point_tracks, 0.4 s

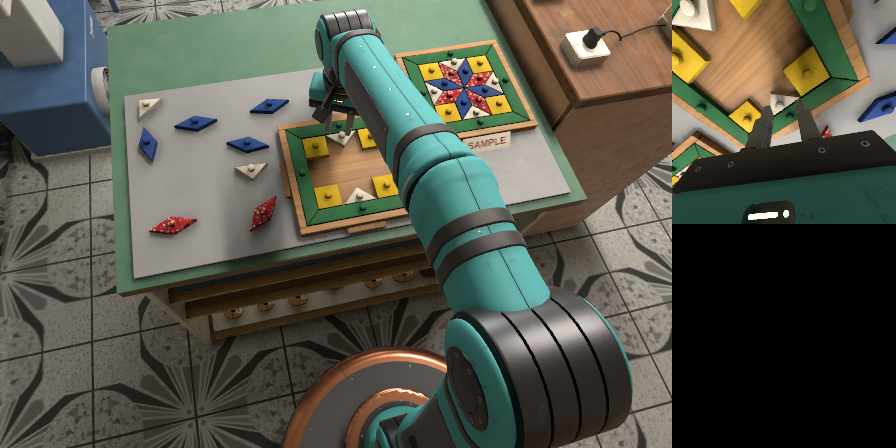R 5 -198 913, -5 41 91, -98 -20 4, 31. Base. Camera 815, 5 -41 -91
0: (340.8, 84.6, 0.804)
1: (349.7, 128.1, 0.912)
2: (325.0, 123.1, 0.914)
base: (0.000, 0.000, 0.000)

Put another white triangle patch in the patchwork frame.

0: (286.7, 98.8, 0.775)
1: (302.4, 137.5, 0.888)
2: (276.6, 141.2, 0.881)
